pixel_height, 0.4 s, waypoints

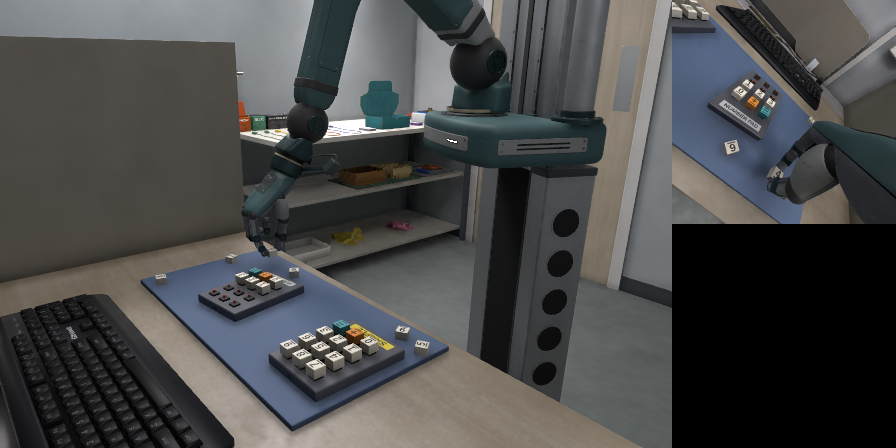R -121 320 874, 8 99 13, -83 14 -55, 4, tips 15 33 125, 15 60 126, 6 44 70. Camera 365, 0 30 95, 100 0 0

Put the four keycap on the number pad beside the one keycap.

R263242070501491497496t501508498i501492498m500500497
